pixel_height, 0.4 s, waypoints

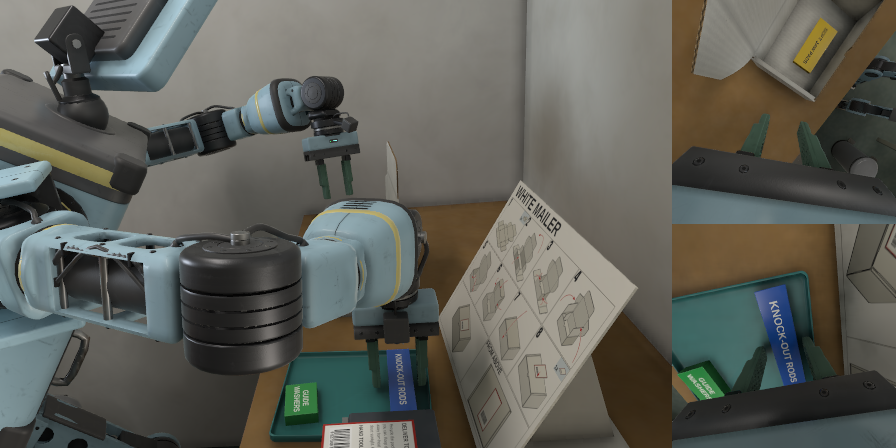R 46 472 684, 0 100 -1, 100 0 -5, 51. L -26 345 1181, 7 97 -21, -94 -1 -35, 40. Base. Camera 497, -3 33 94, 100 9 0

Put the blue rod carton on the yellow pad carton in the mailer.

R398377021500500500500 L337190152500500500499 B500500500
